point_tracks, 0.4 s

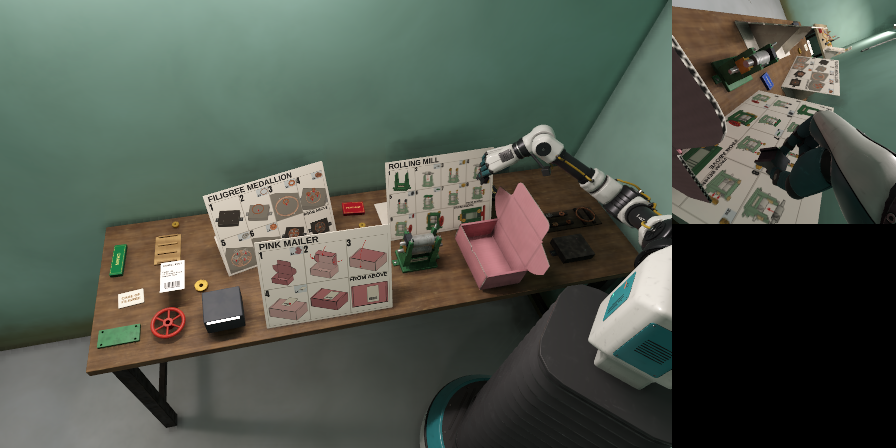R 522 -173 1543, -22 29 93, -91 28 -30, 7, tips 15 32 124, 15 64 125, 7 45 63, -10 43 56, -22 42 51. Base. Camera 1319, 3 -63 -77
0: (503.7, 159.3, 1.432)
1: (487.0, 172.7, 1.548)
2: (480.7, 174.7, 1.539)
3: (0.015, 0.032, 0.124)
4: (0.015, 0.064, 0.125)
5: (0.007, 0.045, 0.063)
6: (-0.010, 0.043, 0.056)
7: (-0.022, 0.042, 0.051)
base: (0.000, 0.000, 0.000)

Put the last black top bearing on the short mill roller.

0: (503.6, 159.1, 1.432)
1: (486.1, 172.8, 1.547)
2: (481.5, 174.2, 1.541)
3: (0.017, 0.046, 0.120)
4: (0.017, 0.051, 0.121)
5: (0.006, 0.044, 0.063)
7: (-0.021, 0.041, 0.052)
base: (0.046, 0.100, -0.063)
